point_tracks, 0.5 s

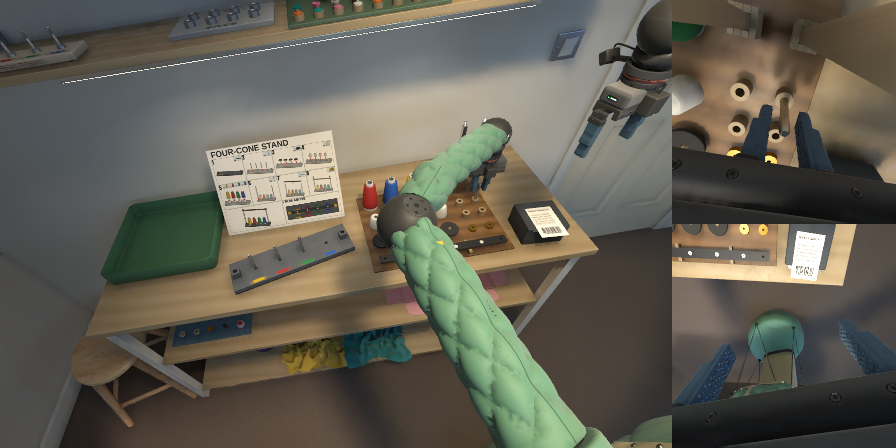R 541 -167 647, 11 66 75, 91 -36 19, 110. L 477 -122 1077, 11 66 74, 99 -16 0, 26. Base. Camera 855, -11 -66 -75
0: (640.2, 80.9, 0.558)
1: (579.4, 150.1, 0.635)
2: (628.2, 129.9, 0.660)
10: (486.2, 157.5, 0.988)
11: (484.3, 185.5, 1.077)
12: (470.8, 187.7, 1.077)
base: (0.000, 0.000, 0.000)

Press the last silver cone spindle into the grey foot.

0: (640.4, 80.9, 0.558)
1: (579.6, 150.1, 0.635)
2: (628.5, 129.9, 0.659)
10: (485.2, 162.1, 1.001)
11: (483.2, 189.3, 1.091)
12: (469.9, 191.5, 1.090)
